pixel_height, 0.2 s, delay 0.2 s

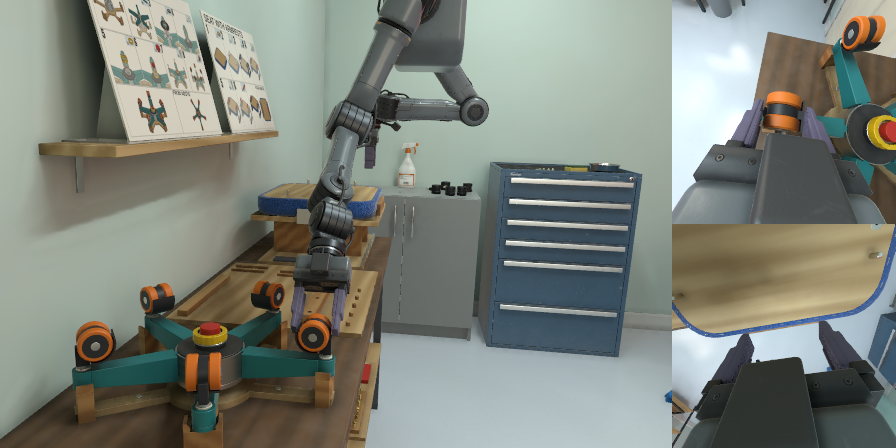R 123 162 1937, 0 100 0, 14 0 99, 94. L -25 343 873, -10 70 -71, -99 1 15, 57. Base. Camera 474, 1 19 98, 100 -3 0

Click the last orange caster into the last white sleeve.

R369163312 L315322135501500500490 B500500500
